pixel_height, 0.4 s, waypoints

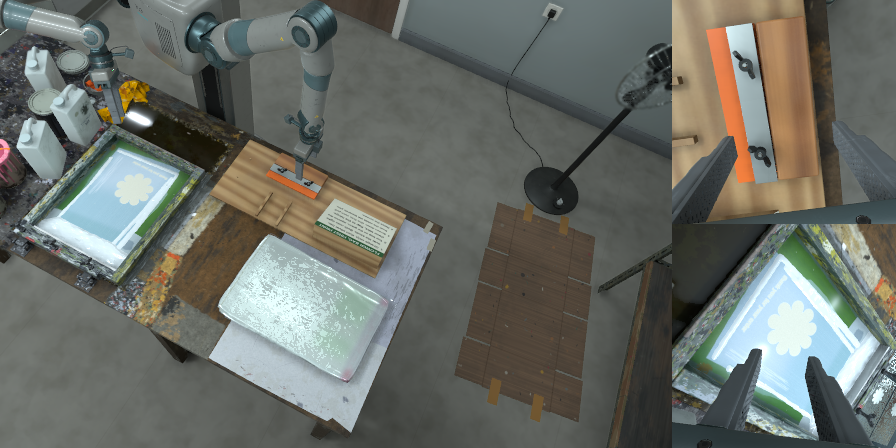R -568 1352 1053, 12 88 -46, 10 -47 -88, 46. L 53 1492 1000, 0 100 0, 44 0 90, 100. Base. Camera 1579, 9 88 46, 99 -11 0

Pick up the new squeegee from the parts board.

R118102306475471501500 L305164087 B500500500
